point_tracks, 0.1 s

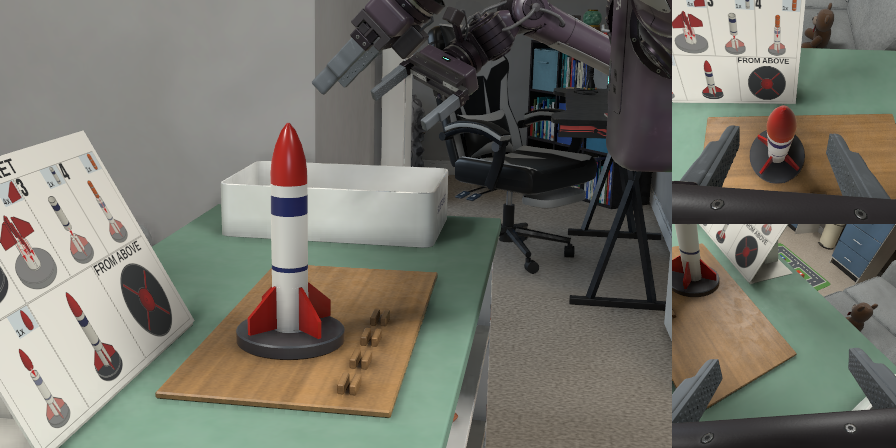R 110 -193 1615, -73 61 -31, -64 -47 60, 110. L 0 -174 1179, -66 65 37, 30 -23 93, 75. Camera 459, 0 -97 -24
0: (452.9, 64.6, 1.651)
1: (429.7, 121.8, 1.576)
2: (375.4, 89.8, 1.654)
10: (404.0, 3.9, 1.134)
11: (346.3, 73.8, 1.223)
12: (322.3, 80.9, 1.134)

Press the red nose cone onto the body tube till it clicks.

done
